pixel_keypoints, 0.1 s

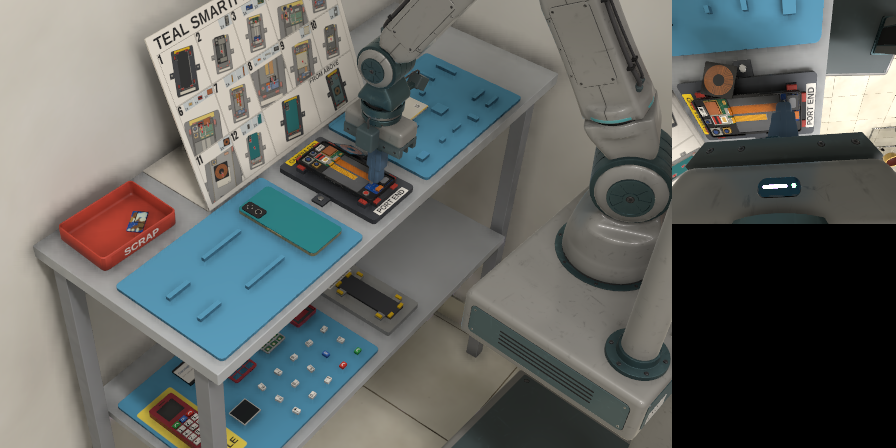R 66 -83 1683, -4 73 68, 78 45 -43, 0. Base. Camera 1134, 4 -72 -69

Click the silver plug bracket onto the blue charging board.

R544336500533419501545428500 B500500500
